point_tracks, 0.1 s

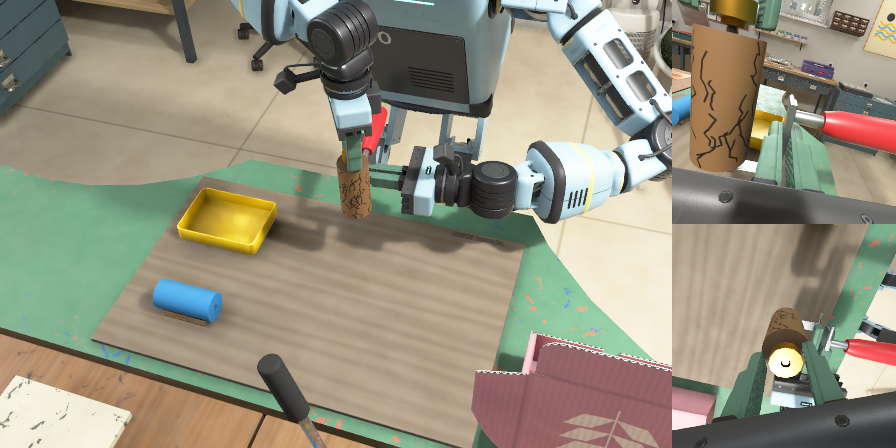R 23 -105 1136, 7 69 72, -16 -71 69, 36. L 44 -82 1239, -96 -14 22, 25 -72 64, 5. Base. Camera 991, -7 -69 -72
0: (345.7, 86.3, 1.050)
1: (354.1, 164.5, 1.117)
2: (347.5, 140.3, 1.156)
10: (435.9, 181.7, 1.212)
11: (364.1, 167.0, 1.247)
12: (360.5, 177.7, 1.231)
base: (0.000, 0.000, 0.000)

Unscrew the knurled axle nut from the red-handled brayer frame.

0: (345.8, 85.1, 1.050)
1: (345.9, 163.7, 1.118)
2: (355.8, 139.3, 1.154)
10: (435.8, 181.1, 1.212)
11: (363.6, 167.5, 1.245)
12: (360.7, 175.9, 1.232)
